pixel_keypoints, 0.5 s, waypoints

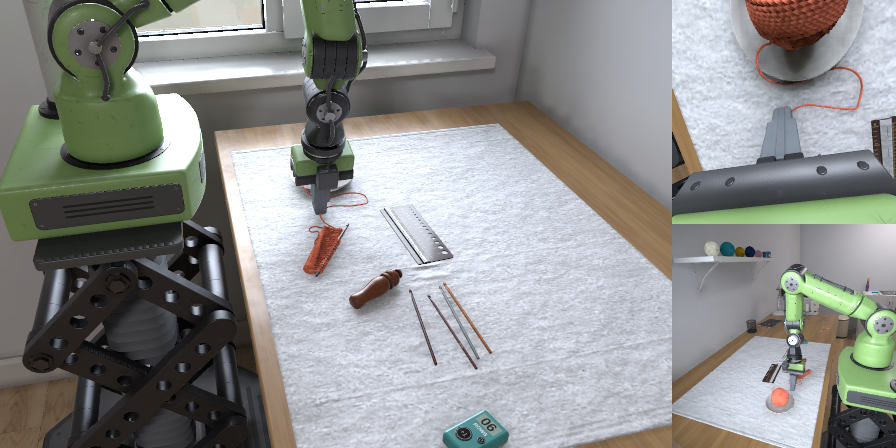R -29 -34 1067, -6 68 73, 97 -14 21, 0. Camera 584, 0 -83 -56

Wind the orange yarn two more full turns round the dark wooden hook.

R513377490506457494517458490
